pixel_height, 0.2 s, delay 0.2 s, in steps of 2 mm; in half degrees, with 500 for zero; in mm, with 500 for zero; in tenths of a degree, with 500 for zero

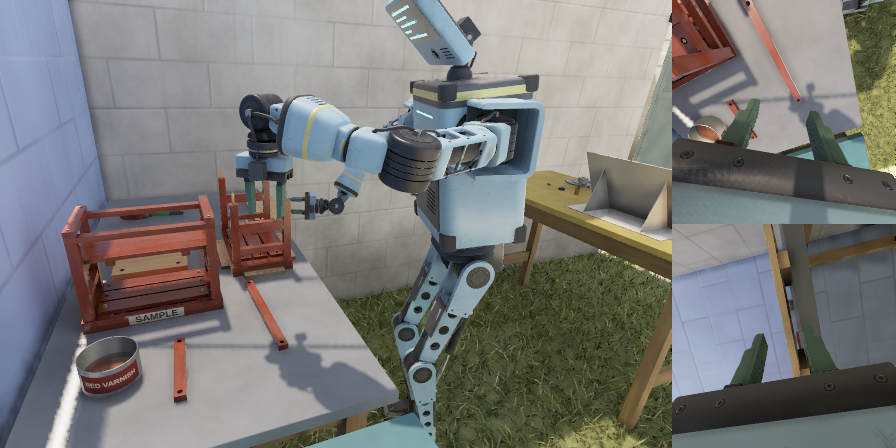R -186 559 1587, -100 0 -3, 0 100 1, 42. L -143 297 809, 0 100 -1, 97 0 -26, 56. Base. Camera 1402, 1 37 93, 100 -4 0

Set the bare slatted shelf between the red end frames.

R284204422500501500500 L265209552 B500500500
